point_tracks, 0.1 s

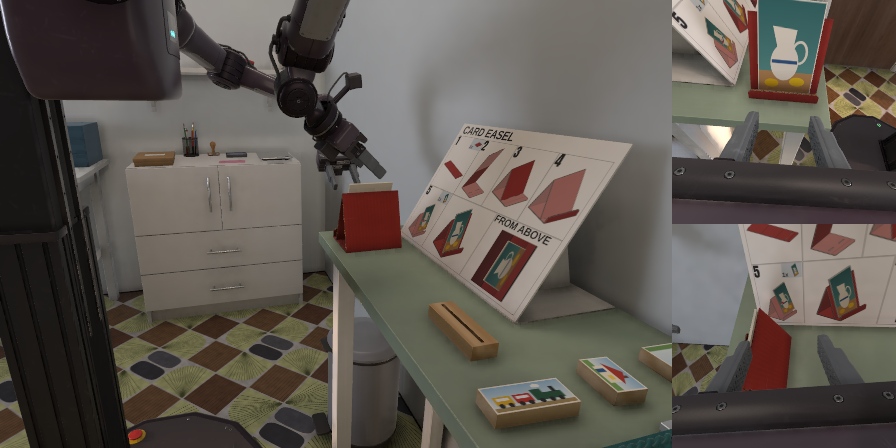R 65 -114 801, 64 50 58, 43 39 -81, 67. L 26 -106 1064, 23 76 -61, -96 8 -27, 50. Base. Camera 328, 1 -95 -30
0: (328.4, 125.6, 0.731)
1: (357.2, 159.0, 0.836)
2: (379.4, 171.2, 0.765)
10: (334.5, 152.8, 1.137)
11: (332.1, 183.2, 1.054)
12: (357.8, 181.9, 1.073)
base: (0.000, 0.000, 0.000)

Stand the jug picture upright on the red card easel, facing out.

0: (327.5, 121.4, 0.707)
1: (354.8, 159.4, 0.814)
2: (382.2, 167.7, 0.739)
10: (334.5, 152.6, 1.137)
11: (332.0, 183.1, 1.054)
12: (357.8, 181.7, 1.073)
